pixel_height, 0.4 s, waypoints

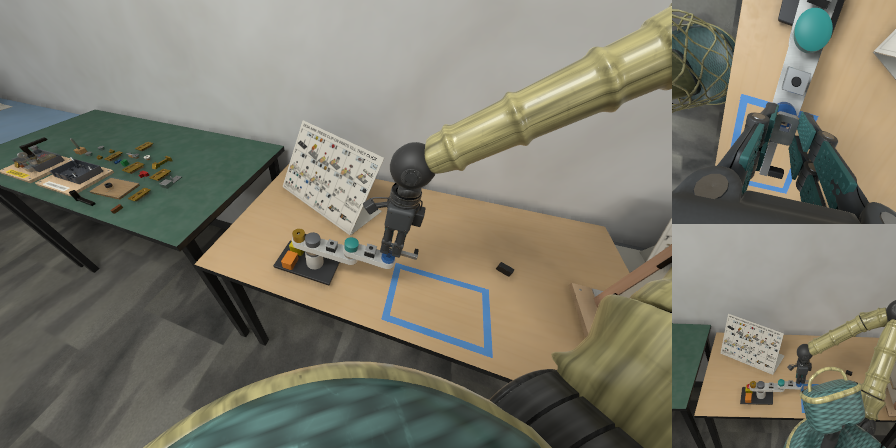R 145 492 418, -1 100 1, 35 0 94, 25. Base. Head -16 45. Camera 696, 0 71 71, 100 0 0

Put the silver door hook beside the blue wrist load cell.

R392244200500500500491 E501500
